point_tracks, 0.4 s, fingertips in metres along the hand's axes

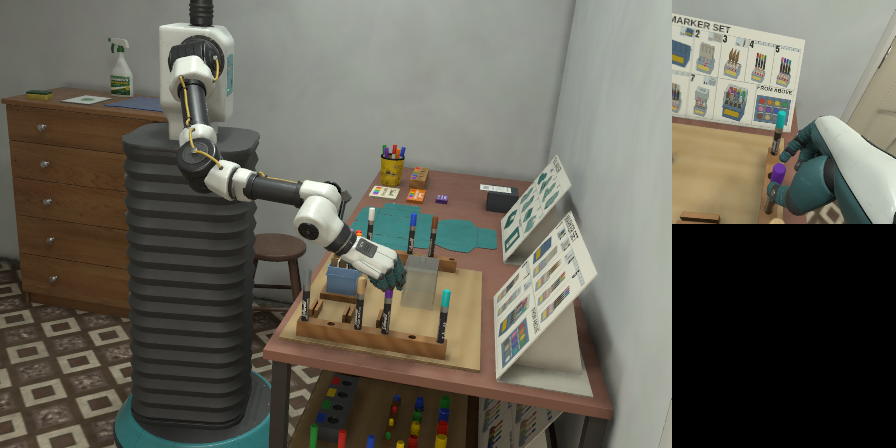R 113 127 1417, 29 73 62, 89 4 -46, 15, tips 15 26 125, 15 69 125, 6 43 74, -10 40 66, -21 39 60. Base. Camera 731, 7 -94 -32
0: (373.6, 243.0, 1.343)
1: (380.6, 282.6, 1.425)
2: (395.9, 283.9, 1.409)
3 thumb: (0.015, 0.026, 0.125)
4 index: (0.015, 0.069, 0.125)
5 middle: (0.006, 0.043, 0.074)
6 ring: (-0.010, 0.040, 0.066)
7 little: (-0.021, 0.039, 0.060)
base: (0.000, 0.000, 0.000)

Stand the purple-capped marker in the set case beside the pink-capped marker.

0: (373.8, 242.5, 1.344)
1: (382.6, 282.6, 1.424)
2: (394.0, 283.6, 1.412)
3 thumb: (0.015, 0.032, 0.125)
4 index: (0.015, 0.064, 0.125)
6 ring: (-0.010, 0.041, 0.066)
7 little: (-0.022, 0.039, 0.059)
